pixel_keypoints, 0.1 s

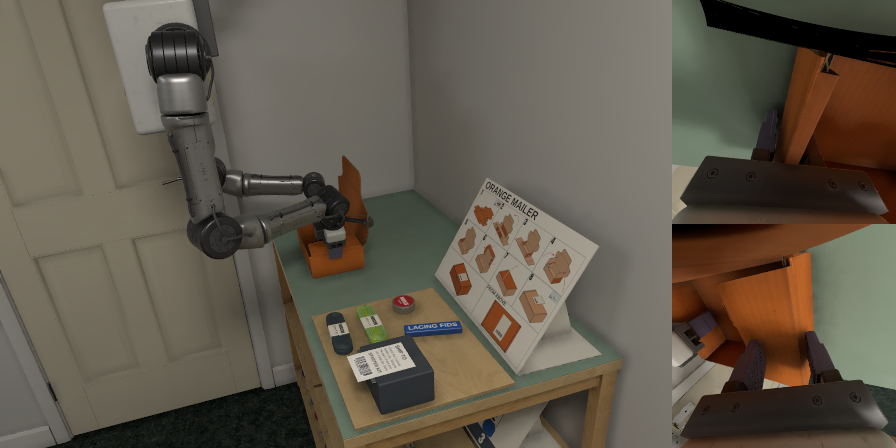R -9 65 1423, 1 69 72, 25 70 -67, 50. L -52 33 1649, 10 89 45, 23 42 -88, 19. Base. Camera 727, -10 -91 -41

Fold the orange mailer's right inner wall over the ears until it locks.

R495488504493522500499545503 L479469503485521502482514502 B500500500
